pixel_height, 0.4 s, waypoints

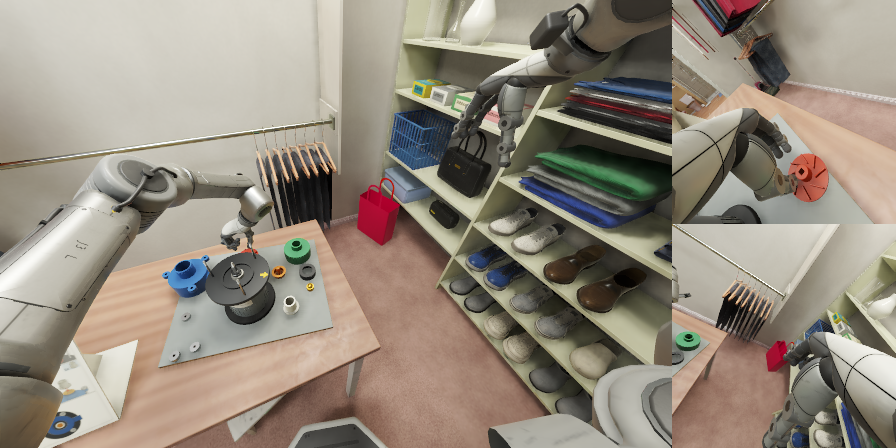R 260 171 399, 0 100 0, -13 0 99, 104, tips 9 -10 133, 25 112 135, 7 113 135, -11 113 131. L -347 619 553, 0 100 0, 100 0 4, 33, tips 15 -26 134, 25 -75 135, 7 -75 135, -11 -43 71. Base. Camera 699, 0 68 73, 100 0 0

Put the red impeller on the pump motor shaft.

R477143527 L245252036500500500501t500500500i500500500m500499500r500500499 B500500500
